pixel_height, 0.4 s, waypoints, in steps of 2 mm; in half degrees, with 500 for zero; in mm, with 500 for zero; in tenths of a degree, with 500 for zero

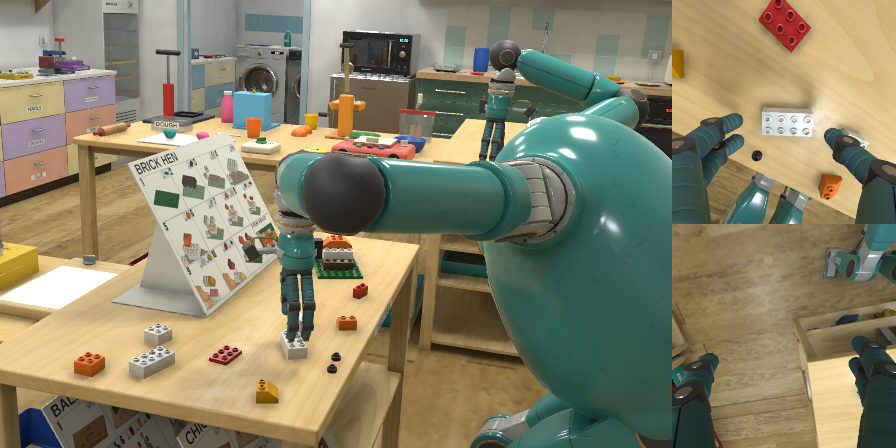R 389 308 1706, -1 100 -1, -38 -1 -92, 126, tips 0 -75 146, 12 74 147, -12 74 147. L -46 472 1083, -1 100 0, -25 -1 97, 80, tips 0 49 146, 12 -48 147, -12 -48 147. Base. Camera 1251, 1 28 96, 100 -5 0

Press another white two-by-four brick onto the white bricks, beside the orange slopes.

R492156472500500500500 L291318389500500500501t500500500i500500500m500500500 B501501499
